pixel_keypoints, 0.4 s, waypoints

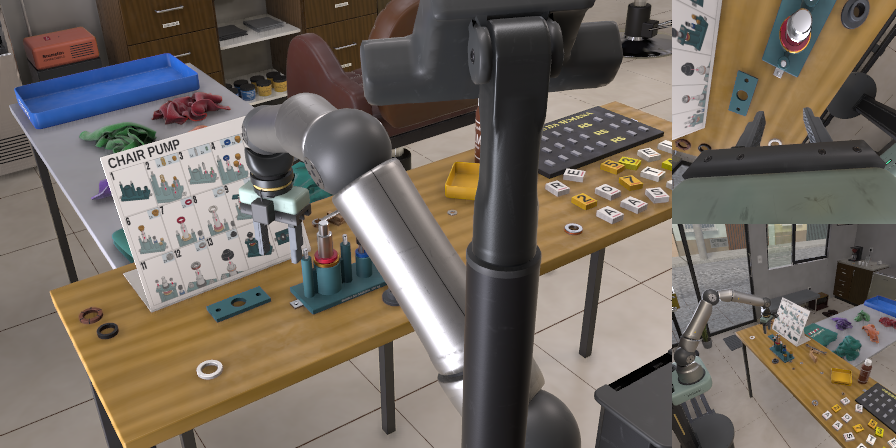R -95 45 1345, 6 86 50, 87 20 -45, 55. Base. Camera 861, -6 -86 -51

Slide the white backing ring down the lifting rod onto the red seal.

R374562460365644463404663461
